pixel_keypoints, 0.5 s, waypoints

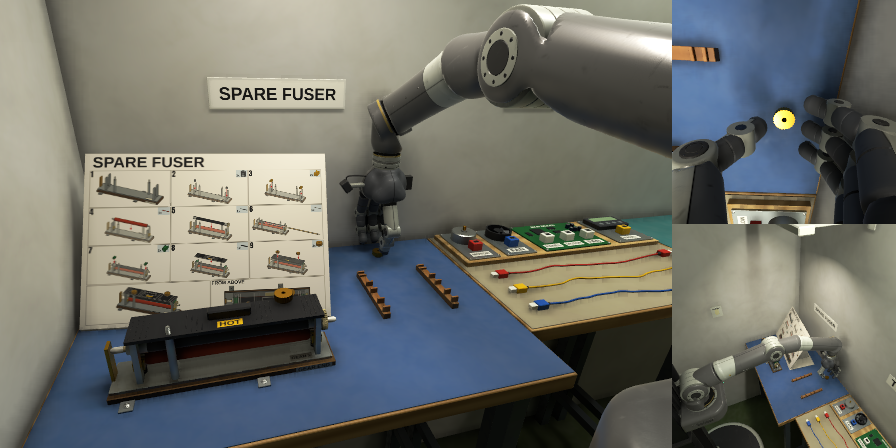R 102 36 930, -3 92 39, -27 -39 88, 38, tips 0 -32 175, 30 30 178, 0 30 178, -30 30 178. Camera 440, 3 -92 -39

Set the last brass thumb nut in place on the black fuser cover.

R545463510544537524539529497t500510499i500491499m500492499r500491499
